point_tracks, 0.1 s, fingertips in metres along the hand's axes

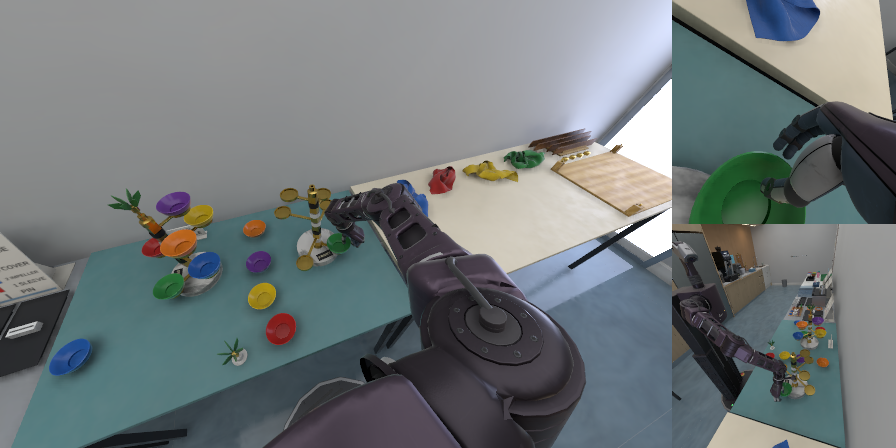R 53 70 855, -25 63 74, 96 9 25, 28, tips 13 19 104, 20 60 105, 5 59 105, -8 34 55, -18 33 49. Base. Head -36 49. Camera 761, 0 -65 -76
0: (359.1, 221.5, 0.766)
1: (342.7, 240.9, 0.849)
2: (354.8, 241.8, 0.861)
3 thumb: (0.013, 0.019, 0.104)
4 index: (0.020, 0.060, 0.105)
5 middle: (0.005, 0.059, 0.105)
6 ring: (-0.008, 0.034, 0.055)
7 little: (-0.018, 0.033, 0.049)
base: (0.000, 0.000, 0.000)
head: (-0.620, 0.860)

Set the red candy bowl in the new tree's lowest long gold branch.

0: (359.8, 220.4, 0.763)
1: (343.3, 240.1, 0.845)
2: (355.4, 240.9, 0.857)
4 index: (0.020, 0.059, 0.105)
5 middle: (0.005, 0.060, 0.105)
6 ring: (-0.009, 0.034, 0.055)
head: (-0.619, 0.860)
